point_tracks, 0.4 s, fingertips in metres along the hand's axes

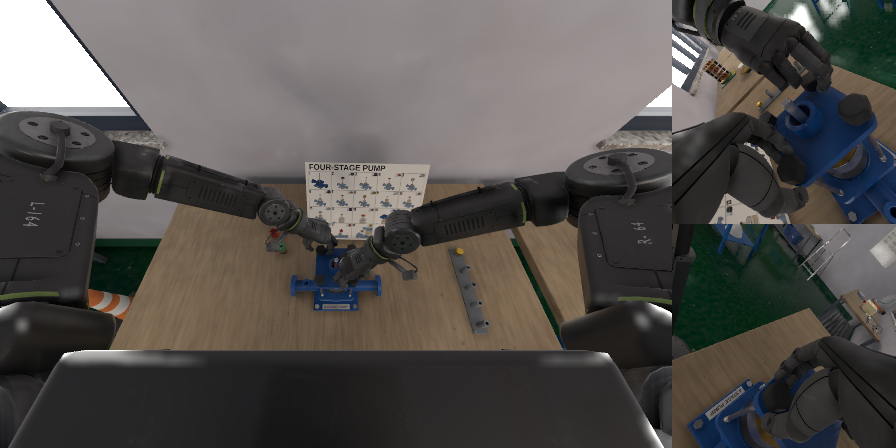R 44 144 577, 0 53 85, -95 25 -16, 34, tips 11 16 104, 20 62 105, 5 64 105, -8 33 52, -18 33 46. L -45 69 625, -1 54 84, -100 -4 1, 34, tips 14 -16 104, 20 -63 105, 5 -63 106, -8 -33 53, -18 -32 48. Base. Head 0 57. Camera 1589, 0 -54 -84
0: (355.5, 260.6, 0.476)
1: (361.9, 275.8, 0.581)
2: (342.1, 282.0, 0.573)
3 thumb: (0.011, 0.016, 0.104)
4 index: (0.020, 0.062, 0.105)
5 middle: (0.005, 0.064, 0.105)
6 ring: (-0.008, 0.033, 0.052)
7 little: (-0.018, 0.033, 0.046)
10: (316.1, 225.1, 0.523)
11: (309.2, 247.5, 0.625)
12: (328.5, 248.2, 0.624)
13 thumb: (0.014, -0.016, 0.104)
14 index: (0.020, -0.063, 0.105)
15 middle: (0.005, -0.063, 0.106)
16 ring: (-0.008, -0.033, 0.053)
17 little: (-0.018, -0.032, 0.048)
base: (0.000, 0.000, 0.000)
head: (0.000, 0.999)

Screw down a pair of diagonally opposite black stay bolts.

0: (356.3, 260.6, 0.475)
1: (360.9, 273.4, 0.585)
2: (343.9, 284.7, 0.569)
3 thumb: (0.012, 0.016, 0.104)
6 ring: (-0.009, 0.033, 0.055)
7 little: (-0.018, 0.032, 0.050)
10: (316.8, 225.4, 0.522)
11: (309.9, 250.4, 0.619)
12: (329.0, 246.4, 0.626)
13 thumb: (0.013, -0.016, 0.105)
15 middle: (0.006, -0.063, 0.106)
16 ring: (-0.008, -0.034, 0.055)
17 little: (-0.018, -0.032, 0.049)
